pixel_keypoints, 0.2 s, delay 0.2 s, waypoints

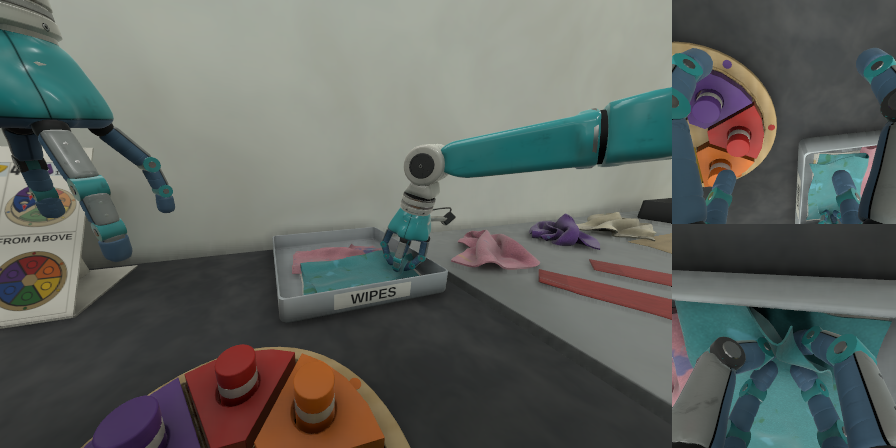R 138 84 489, -12 89 45, -49 34 -80, 13, tips 0 -10 124, 14 0 124, 0 16 123, -16 0 123. L -216 -1 188, -6 91 41, -88 -24 41, 117, tips 0 66 123, 65 0 124, 0 -65 124, -65 0 123. Base. Camera 240, 0 -96 -27

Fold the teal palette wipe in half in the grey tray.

R579483498564553490562560507t500506500i494500500m500494500r505500500 L164236502216473497281532507t500500500i500500500m500500500r500500500 B501500500
